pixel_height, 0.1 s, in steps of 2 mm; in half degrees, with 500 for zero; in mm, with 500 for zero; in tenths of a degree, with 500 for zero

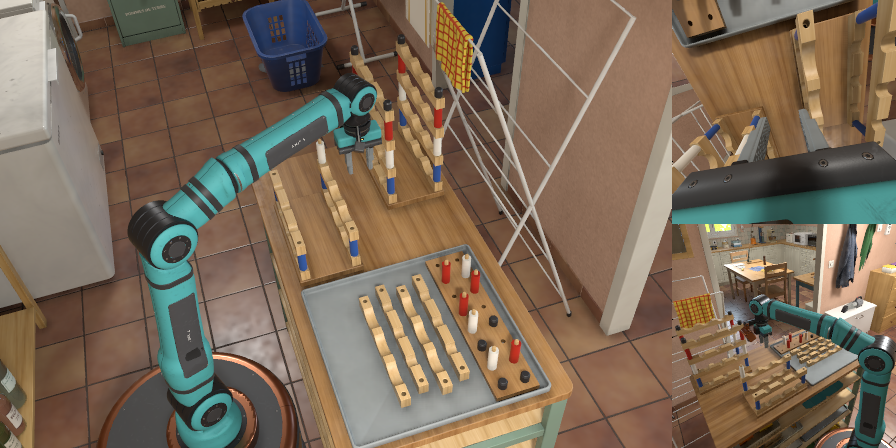R -40 1212 1394, 0 100 1, -96 0 -28, 42. Base. Camera 2300, -6 71 70, 100 8 0

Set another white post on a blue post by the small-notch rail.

R377182534499500500500
